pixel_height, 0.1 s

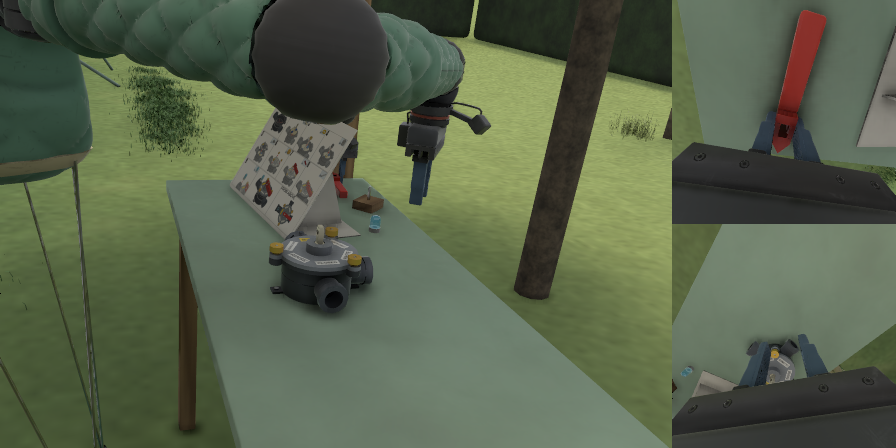R 170 334 1044, 0 100 0, -29 0 -96, 40. L 49 576 1863, 0 100 0, -97 0 -24, 24. Base. Camera 596, 3 36 93, 100 -9 0

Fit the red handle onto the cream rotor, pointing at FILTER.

L334176028500500500476
